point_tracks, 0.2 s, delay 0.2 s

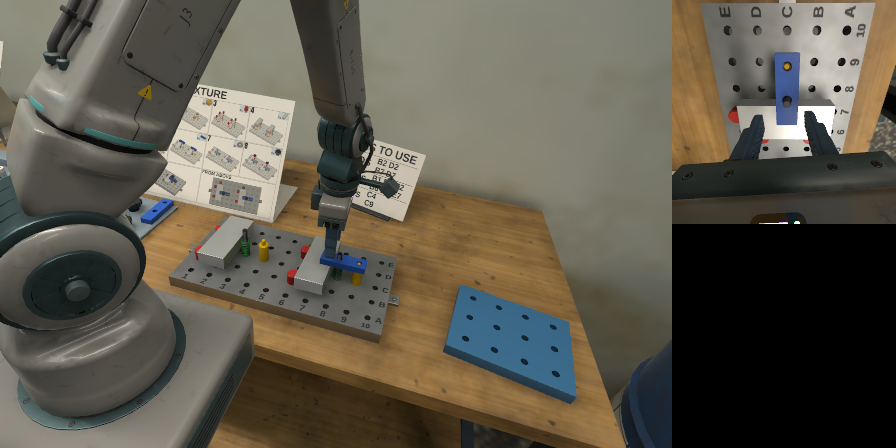R -6 36 710, -9 80 59, -18 57 -80, 46. Base. Camera 552, 9 -81 -58
0: (337.8, 187.9, 0.639)
1: (334.9, 231.5, 0.737)
2: (328.7, 252.4, 0.684)
base: (0.000, 0.000, 0.000)

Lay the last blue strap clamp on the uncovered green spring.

0: (287.9, 162.9, 0.659)
1: (286.1, 208.2, 0.756)
2: (287.7, 227.7, 0.704)
base: (0.000, 0.000, 0.001)
